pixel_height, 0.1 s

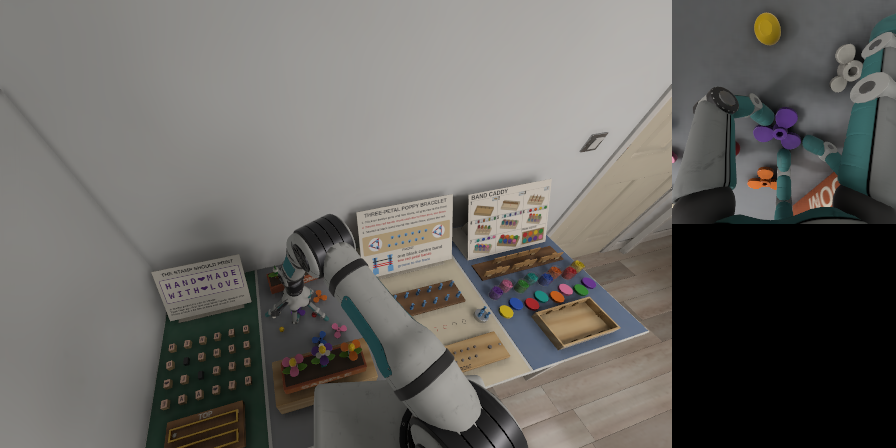R -142 1009 499, 0 100 0, 7 0 100, 47, tips 0 -31 133, 113 -37 129, 18 25 133, -18 25 133, -112 -37 130. Base. Camera 1009, 0 72 69, 100 0 0

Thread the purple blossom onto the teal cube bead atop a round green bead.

R298308000500500500496t500502500i500500500m498497500r502497500l499499500 B500500500
